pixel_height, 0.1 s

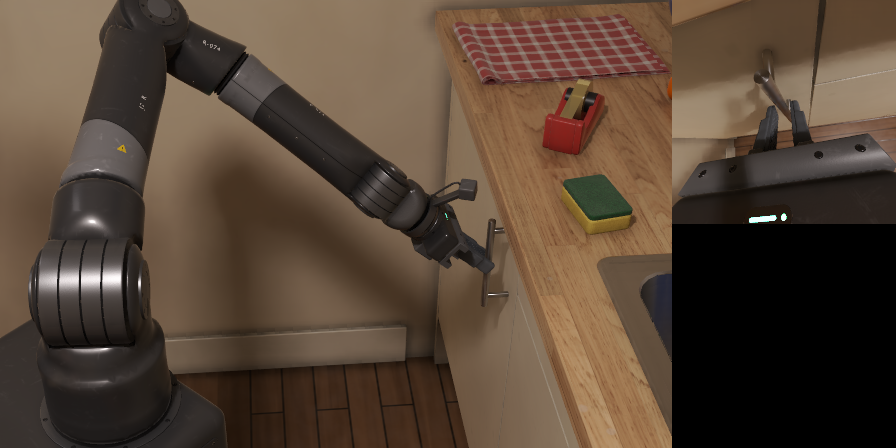R 223 1025 1312, 74 67 10, 14 0 -99, 20. Camera 1260, 0 59 81, 100 1 0

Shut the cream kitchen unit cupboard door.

R463244264500501502537
